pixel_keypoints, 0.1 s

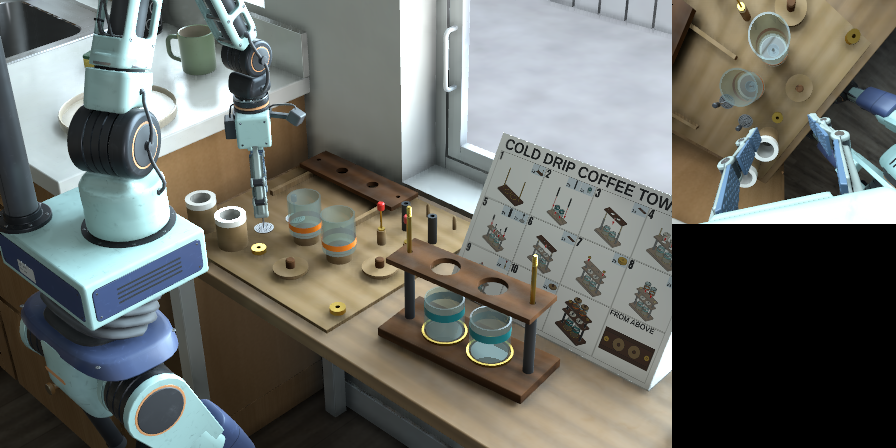R -141 -53 1985, 5 85 52, 7 52 -85, 83. Base. Camera 1881, -4 -85 -53

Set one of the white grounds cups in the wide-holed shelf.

R399368517403434515407470519
